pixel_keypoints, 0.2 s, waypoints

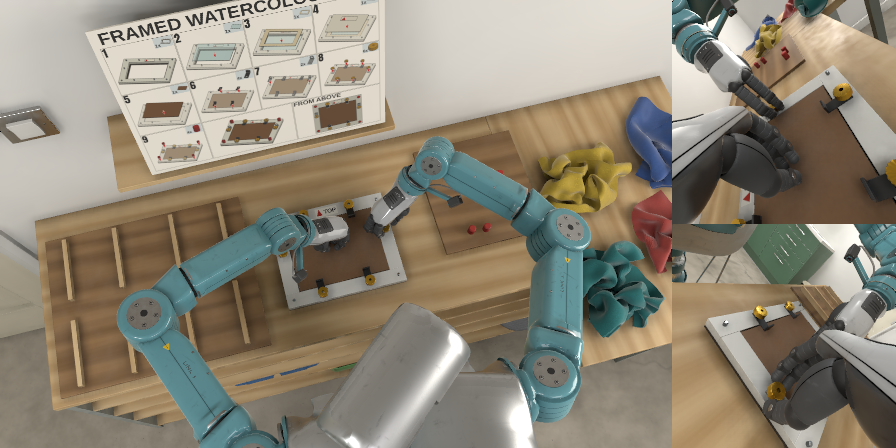R 111 3 1393, 0 36 93, -85 48 -19, 22, tips 16 28 124, 24 65 126, 7 65 125. L -11 47 1381, 0 36 93, -87 46 -17, 6, tips 15 -36 124, 24 -57 125, 6 -57 125. Base. Camera 2159, 0 -36 -93

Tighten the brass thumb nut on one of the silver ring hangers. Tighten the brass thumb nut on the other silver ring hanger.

R553469500554487503544514497t500500500i500499500m500499500 L493503507489537506498528506t499501500i500501500m500500500 B500500500
